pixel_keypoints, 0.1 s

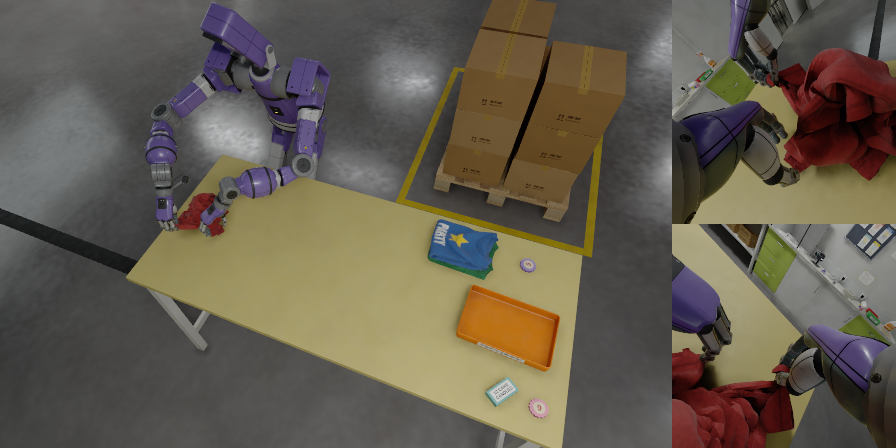R -636 6 1720, 5 59 80, -6 80 -59, 0, tips 18 44 122, 21 58 125, 4 56 125, -12 51 122. L -487 11 1758, 6 59 80, 91 -36 21, 52, tips 15 -13 124, 21 -80 125, 4 -80 125, -13 -81 122. Base. Camera 1432, -5 -59 -80

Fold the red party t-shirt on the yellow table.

R329473500t502522489i498480492m500491496r500500500 L371476502389498502369508501t500501500i500500500m500500500r500500500
